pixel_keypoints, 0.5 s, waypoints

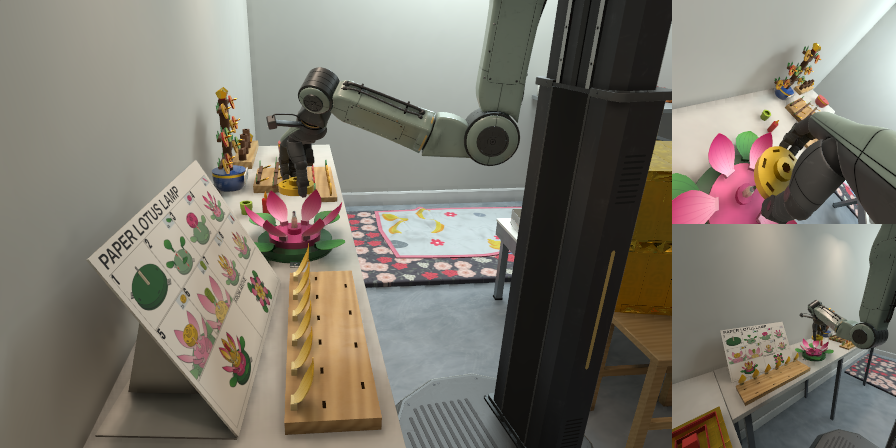R -94 -98 1179, 0 91 41, -35 -39 85, 78, tips 19 7 149, 31 103 150, 8 103 149, -14 52 68. Base. Camera 517, 0 -92 -38

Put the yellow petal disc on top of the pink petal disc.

R456390495463473500452455489t500514500i500492500m500493499r500499500 B500500500
